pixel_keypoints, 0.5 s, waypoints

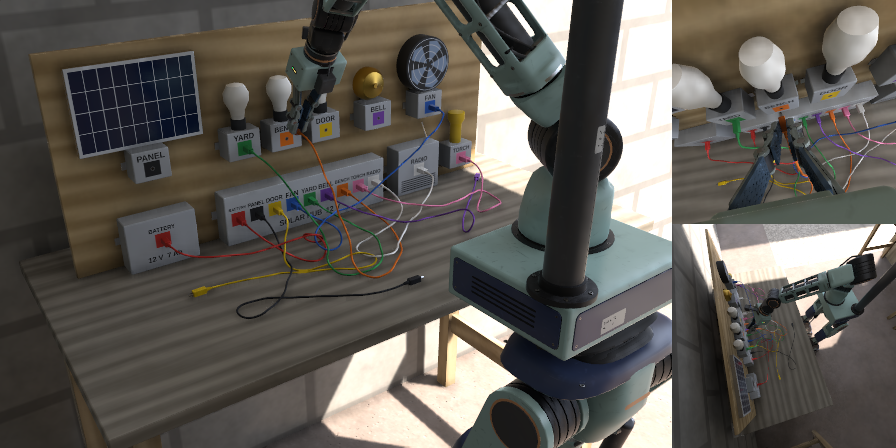R -79 -210 1437, -26 59 76, 84 -25 49, 11. Base. Camera 684, -3 -90 -43

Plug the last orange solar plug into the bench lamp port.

R474301513456366513465363510 B500500500
